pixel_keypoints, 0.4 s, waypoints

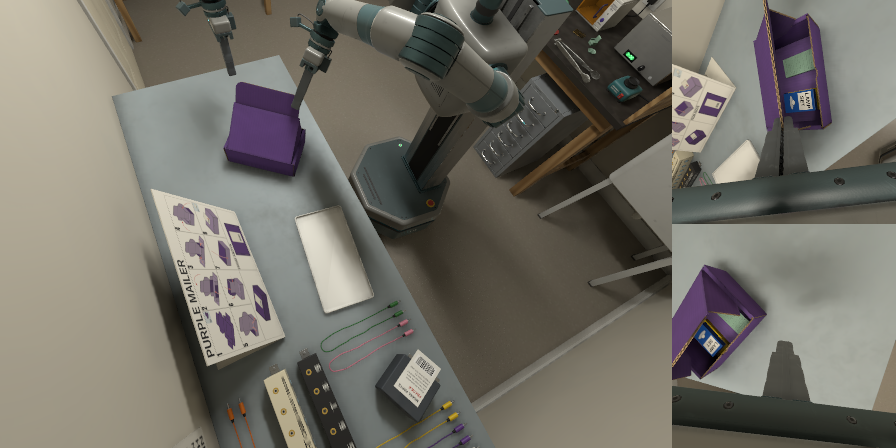R -339 -497 1027, 0 59 81, -42 -74 53, 0. L -120 -365 964, -43 70 57, 12 -58 80, 2. Base. Camera 960, 11 -38 -92

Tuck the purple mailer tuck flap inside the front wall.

R383203499394266500394261500 L483275492464326492462327500 B500500500
